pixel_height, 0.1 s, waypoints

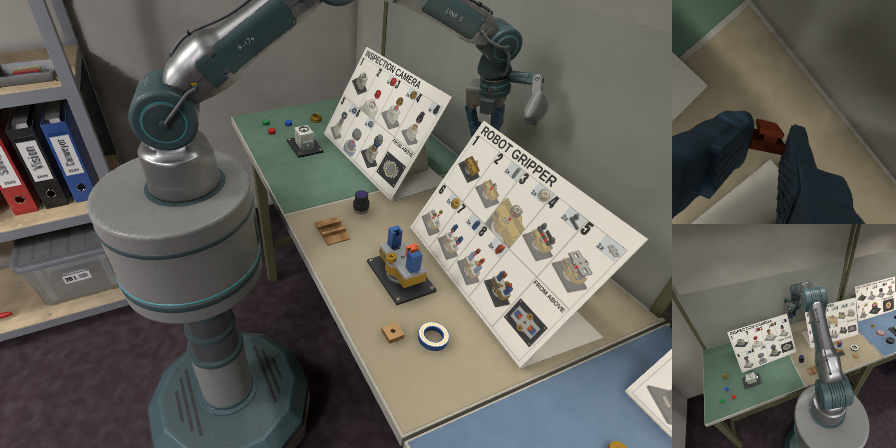R 381 532 978, 18 98 10, 82 -9 -57, 22. Base. Camera 706, 0 63 77, 100 0 0

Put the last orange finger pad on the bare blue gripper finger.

R487123221498478500495 B500499500
